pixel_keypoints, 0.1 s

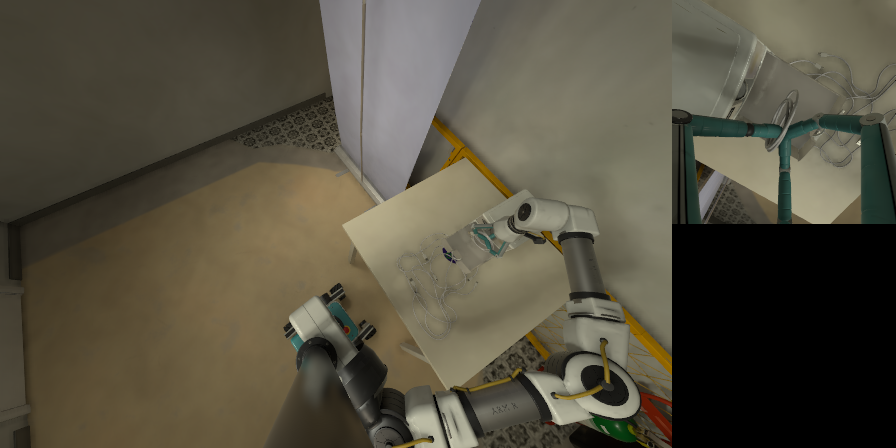R 555 64 843, 13 31 94, -87 50 -5, 0, tips 0 -8 167, 5 4 168, -4 3 167. Base. Camera 1778, -1 -38 -93

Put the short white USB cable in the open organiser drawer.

R657517536t500507497i492494495m507494495 B500500500
